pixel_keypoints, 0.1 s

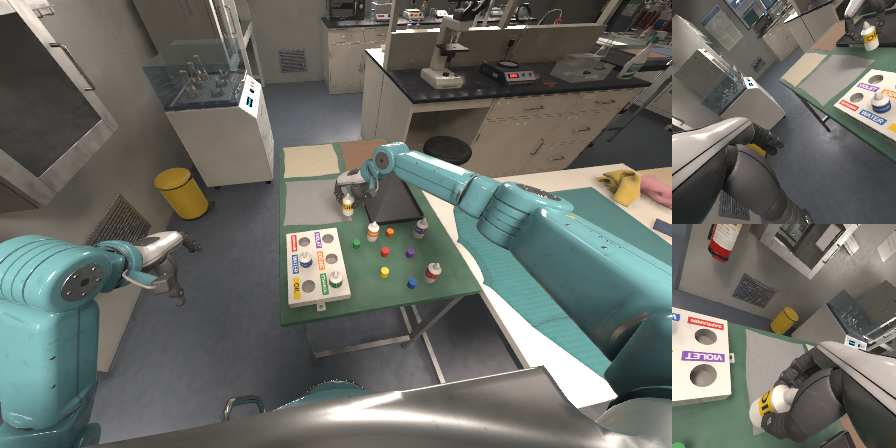R 37 -69 713, 0 64 77, -81 -45 37, 28, tips 15 23 125, 22 66 126, 4 66 125. L -298 96 452, 0 64 77, 14 76 -64, 96, tips 15 12 123, 21 -106 124, 4 -106 125. Base. Head -8 50. Camera 1428, 0 -64 -77

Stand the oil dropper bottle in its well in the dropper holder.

R510411445513465456504458449t502514497i499490497m500495499 L315516500 E499500
